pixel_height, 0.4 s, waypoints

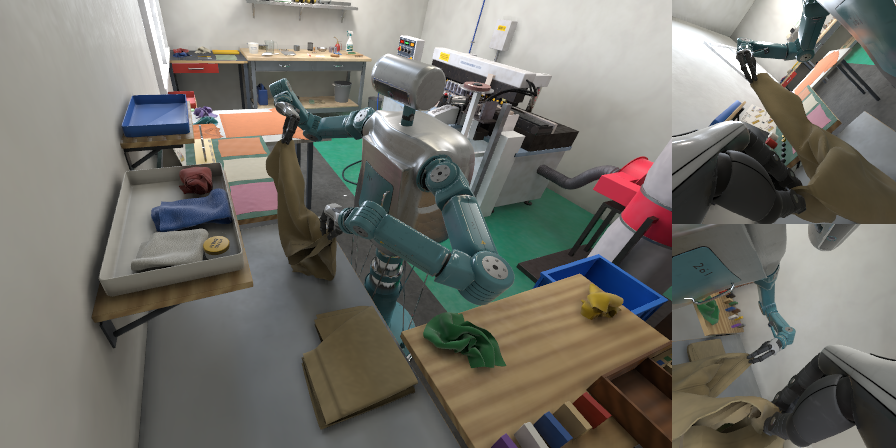R -142 443 1072, -17 80 -58, 57 -40 -72, 0, tips 15 36 125, 21 50 126, 4 51 126. L 20 571 729, -24 94 24, 48 33 -81, 0, tips 15 -34 125, 22 -48 125, 4 -48 126. Base. Camera 860, 4 59 80, 100 -7 0

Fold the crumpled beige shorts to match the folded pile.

R290135427500503496500t504536482i498476488m501488493 L335221339503503504500t504463483i496522489m501512493 B500500500
